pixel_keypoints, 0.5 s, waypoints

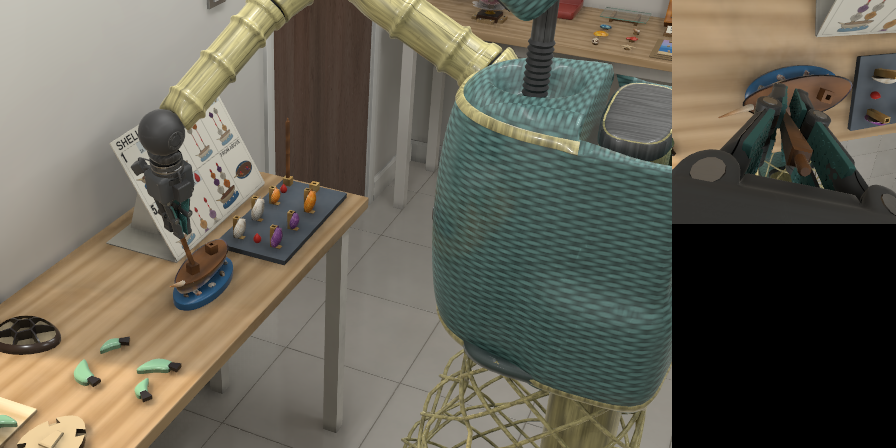R -323 1 1890, 1 75 67, 70 -48 53, 7. Base. Camera 1134, 2 -86 -50

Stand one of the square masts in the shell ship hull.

R357434500347504500355498499 B500500500
